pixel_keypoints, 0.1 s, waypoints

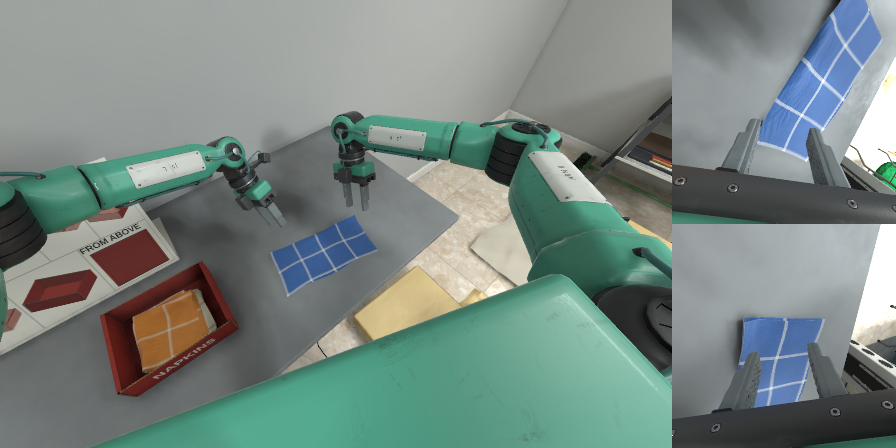R 60 -57 757, 13 88 45, 71 23 -66, 47. L -162 -8 716, 44 72 54, 70 10 -71, 47. Base. Head -19 53. Camera 1517, 0 -60 -80

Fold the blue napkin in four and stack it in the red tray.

R521418461513475475538481482 L420437497455489509436490503 B500500499 E499500
